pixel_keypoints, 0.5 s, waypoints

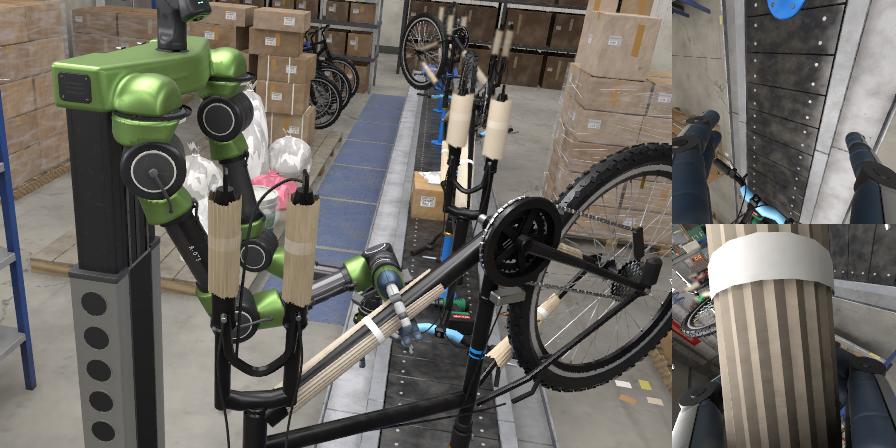R 141 206 1217, 26 71 -65, 28 59 76, 37, tips 0 -27 145, 12 26 146, -12 26 146. L 142 376 1798, 40 87 28, -90 33 28, 126, tips 0 75 145, 12 -74 147, -12 -74 147. Camera 1855, 8 -92 -38

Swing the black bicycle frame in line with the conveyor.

R561600472591661474592681481t500498500i500501500m500501500 L532642501525704501572684501
